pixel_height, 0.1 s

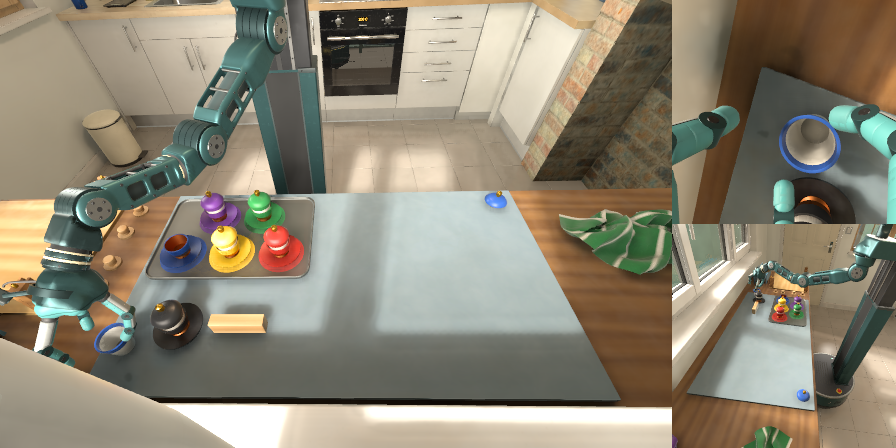R -458 530 202, -8 93 -35, 22 36 91, 80, tips 0 -48 152, 42 24 152, -42 24 152. Base. Camera 628, -3 75 66, 100 4 0

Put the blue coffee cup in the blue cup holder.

R098342081500500500501t500500500i500500500m500500500 B500500500
